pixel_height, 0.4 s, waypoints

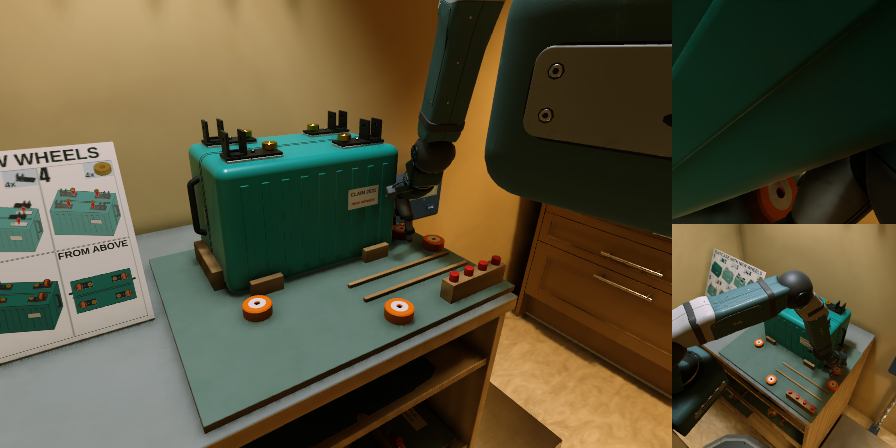R 156 369 801, 11 99 4, -30 0 95, 42, tips 15 8 125, 15 85 125, 6 43 74. Base. Camera 399, 0 41 91, 100 -1 0

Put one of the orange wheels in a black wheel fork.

R400228030500500500493t500505500i500494500m500500500 B500500500
